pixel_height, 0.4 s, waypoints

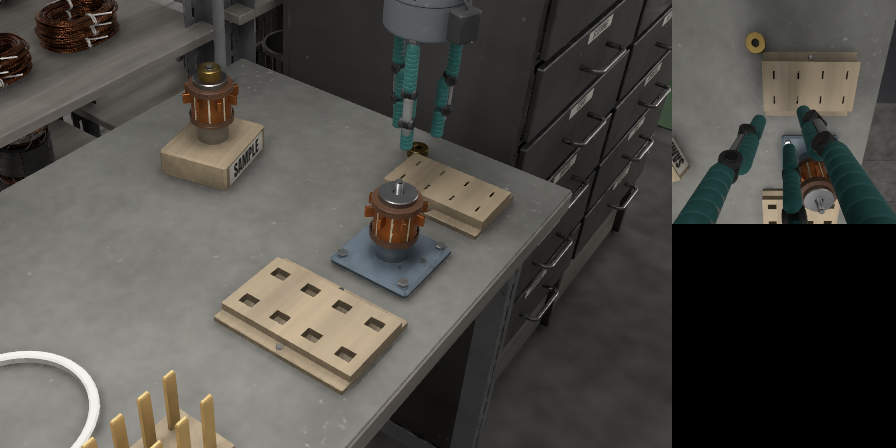R 124 576 926, 1 100 -1, 99 -1 13, 44. Camera 689, 3 62 78, 100 -4 0

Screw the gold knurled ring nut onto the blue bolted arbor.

R419131038501548500500
